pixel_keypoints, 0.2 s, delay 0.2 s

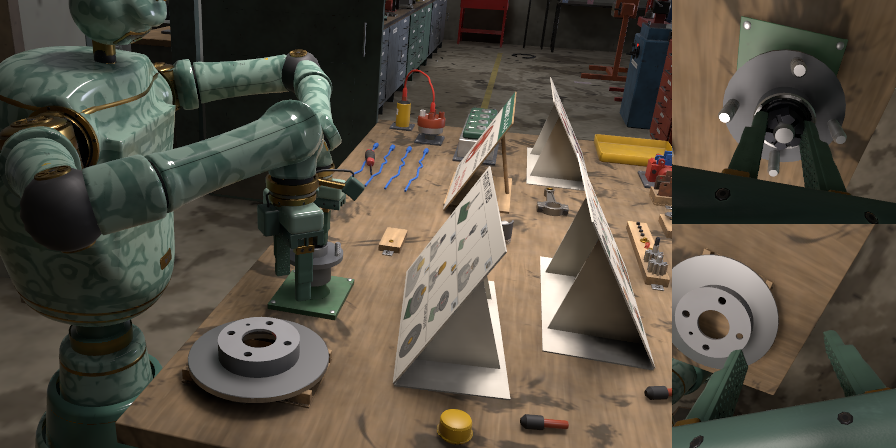R -61 77 949, -2 92 39, 41 36 -84, 70. L -43 25 1346, -4 92 40, -96 -15 25, 30. Base. Camera 684, 4 -92 -39

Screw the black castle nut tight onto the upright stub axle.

R456461500 L480433500470514502486521498 B500500500
